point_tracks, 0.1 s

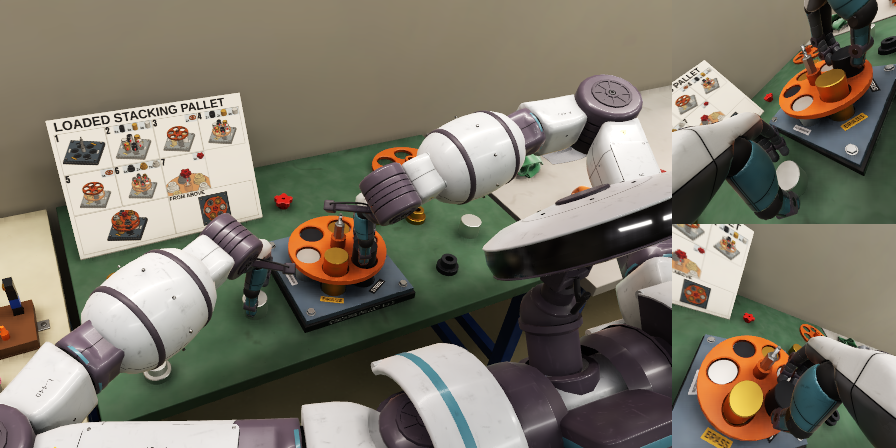R 58 46 1222, -8 77 63, 5 -63 77, 40, tips 21 28 153, 34 88 155, 9 90 154. L -162 137 1190, -8 77 63, -6 62 -78, 62, tips 21 -17 153, 34 -99 155, 9 -99 154. Base. Camera 921, 8 -77 -63
0: (369.8, 199.1, 1.146)
1: (362.9, 255.5, 1.199)
2: (363.3, 236.1, 1.246)
3: (0.021, 0.028, 0.153)
4: (0.034, 0.088, 0.155)
5: (0.009, 0.090, 0.154)
10: (253.6, 246.8, 1.114)
11: (250.6, 306.9, 1.158)
12: (257.2, 277.6, 1.221)
13: (0.021, -0.017, 0.153)
14: (0.034, -0.099, 0.155)
15: (0.009, -0.099, 0.154)
base: (0.000, 0.000, 0.000)

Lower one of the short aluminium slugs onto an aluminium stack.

0: (370.1, 199.4, 1.146)
1: (363.2, 253.4, 1.204)
2: (363.5, 238.7, 1.239)
3: (0.023, 0.060, 0.143)
4: (0.032, 0.073, 0.151)
5: (0.009, 0.073, 0.148)
10: (253.3, 248.9, 1.117)
11: (250.7, 308.7, 1.161)
12: (257.3, 279.2, 1.225)
13: (0.022, -0.017, 0.153)
